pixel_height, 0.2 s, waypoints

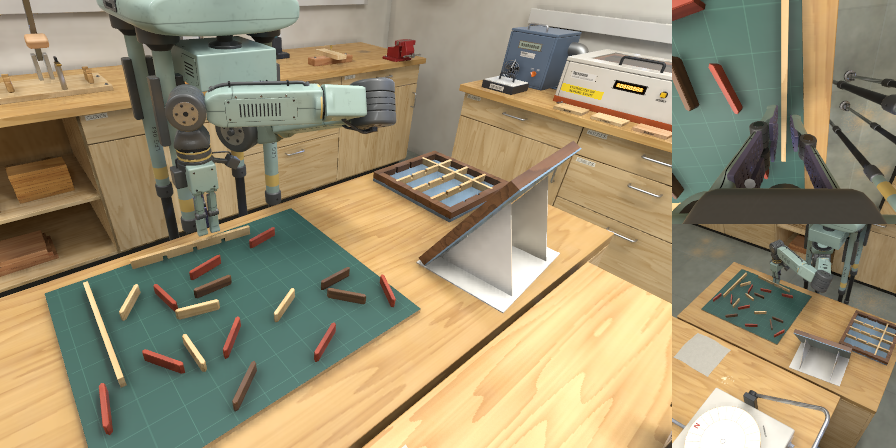R -254 480 718, 0 100 0, -55 0 83, 15. Base. Camera 548, 2 55 84, 100 -4 0

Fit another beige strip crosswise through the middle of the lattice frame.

R207232042500500500500 B500500500
